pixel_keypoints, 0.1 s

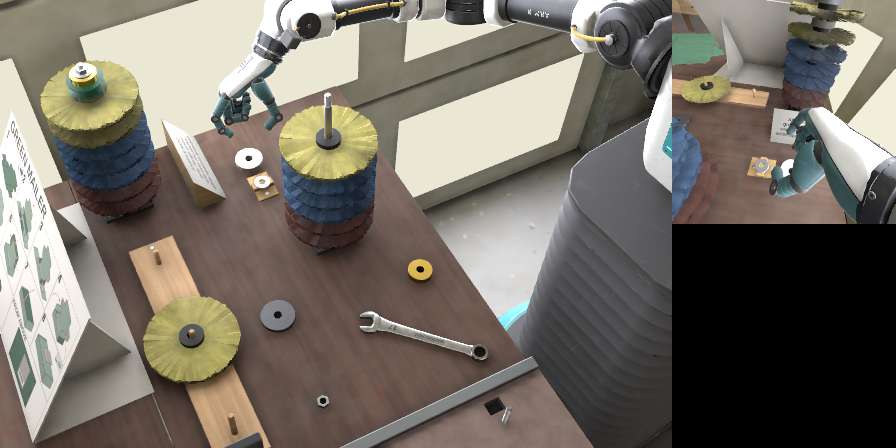R -153 -162 1521, 13 90 41, -97 21 -16, 36, tips 15 12 112, 15 82 113, 6 43 74, -10 40 66, -21 39 59. Base. Camera 1242, 0 -59 -81

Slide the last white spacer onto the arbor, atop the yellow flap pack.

R407286533426380530398383533t500500500m500500500r500500500l500500500 B500500500
